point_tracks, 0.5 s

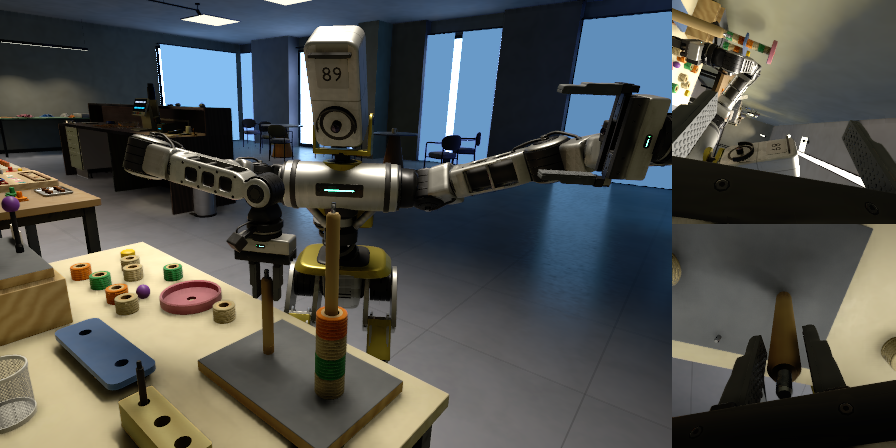R -139 137 826, -2 96 28, -97 -9 21, 33. L 315 -128 584, -99 -7 9, 3 -91 -41, 110. Base. Camera 533, 2 -96 -28
0: (264.4, 234.6, 0.792)
1: (278.4, 293.1, 0.820)
2: (253.6, 289.9, 0.832)
10: (647.2, 137.1, 0.573)
11: (569.0, 84.8, 0.558)
12: (546.4, 176.7, 0.611)
base: (0.000, 0.000, 0.000)

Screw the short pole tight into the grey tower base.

0: (264.2, 234.7, 0.792)
1: (275.7, 287.3, 0.846)
2: (255.5, 295.9, 0.806)
10: (647.1, 137.1, 0.573)
11: (568.9, 84.7, 0.558)
12: (546.3, 176.6, 0.611)
